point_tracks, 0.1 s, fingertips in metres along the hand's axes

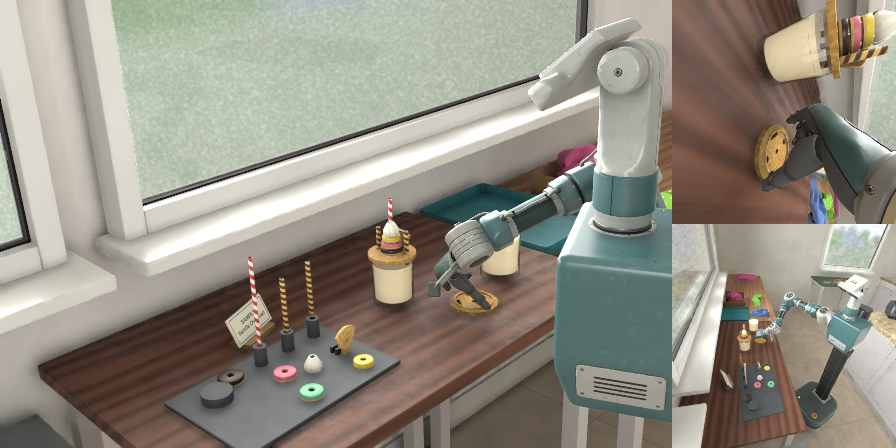R 268 148 1710, 48 65 59, -58 -27 77, 69, tips 15 -10 124, 15 104 124, 6 44 75, -10 40 66, -21 40 59. Base. Camera 816, -6 -93 -37
0: (441.1, 258.2, 1.639)
1: (479.9, 301.7, 1.676)
2: (449.7, 287.3, 1.744)
3 thumb: (0.015, -0.010, 0.124)
4 index: (0.015, 0.104, 0.124)
5 middle: (0.006, 0.044, 0.075)
6 ring: (-0.010, 0.040, 0.066)
7 little: (-0.021, 0.040, 0.059)
base: (0.000, 0.000, 0.000)

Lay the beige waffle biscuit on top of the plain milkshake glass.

0: (441.1, 263.6, 1.643)
1: (479.9, 306.9, 1.680)
2: (449.7, 292.3, 1.748)
